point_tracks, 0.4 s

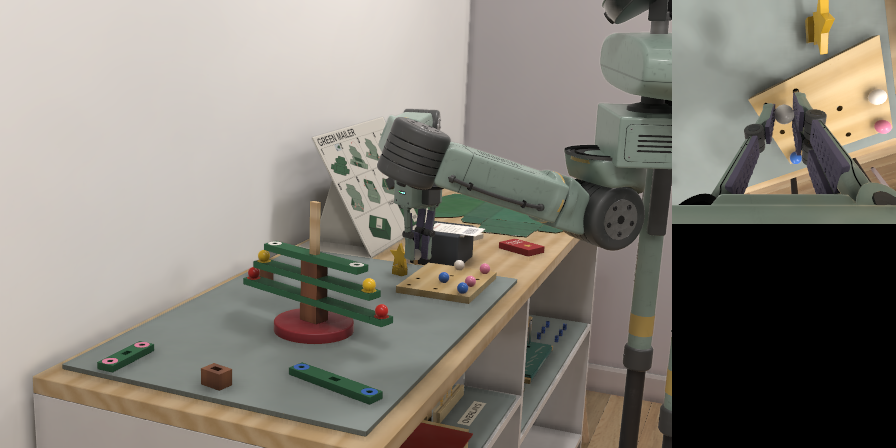R 159 51 1910, -2 97 24, 78 -13 61, 19. Base. Camera 585, 2 -97 -24
0: (417.4, 189.5, 1.881)
1: (407.6, 250.0, 1.898)
2: (422.1, 247.1, 1.921)
base: (0.000, 0.000, 0.000)

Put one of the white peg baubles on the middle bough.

0: (404.2, 177.0, 1.790)
1: (395.7, 240.3, 1.810)
2: (408.2, 238.2, 1.827)
